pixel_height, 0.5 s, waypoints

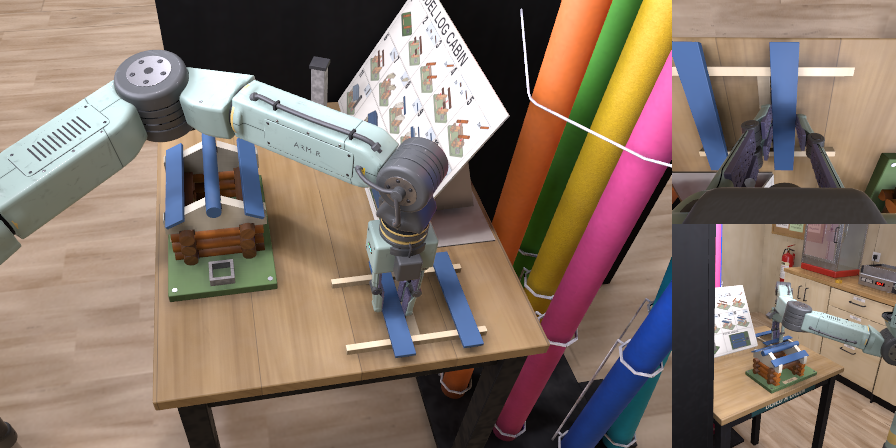R 108 742 552, 0 100 0, -98 0 -18, 29. Base. Camera 773, 2 73 69, 100 -3 0

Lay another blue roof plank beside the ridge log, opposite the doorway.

R383279061500500500471 B500500500
